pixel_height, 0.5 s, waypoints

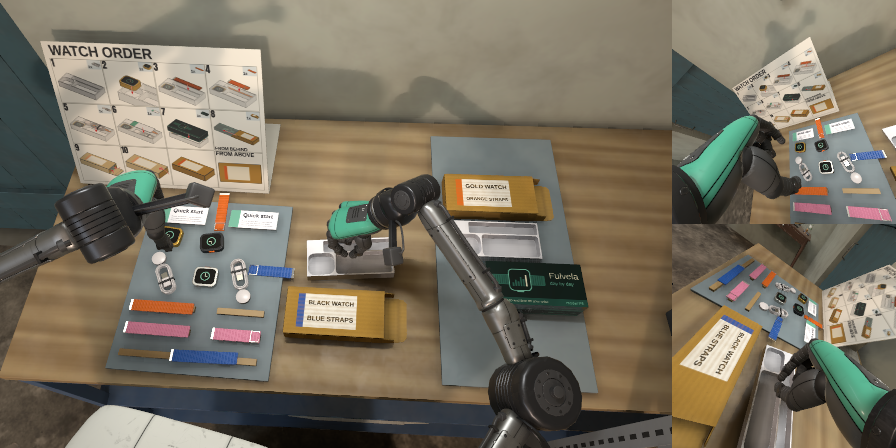R 7 844 387, 1 100 -8, -98 3 20, 0, tips 15 39 122, 17 55 124, 6 43 72, -10 40 64, -21 40 58. L -263 620 334, 0 100 0, 29 0 -96, 36, tips 15 -11 125, 15 -82 125, 6 -44 75, -10 -41 66, -22 -39 60. Base. Camera 907, -2 88 47, 100 2 0

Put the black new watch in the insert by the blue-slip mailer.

R399239085473562515504t499494502i499505501m500500503r500500503l500500502 L183224202500433500500t500500500i500500500m500500500r500500500l501500500 B500500500
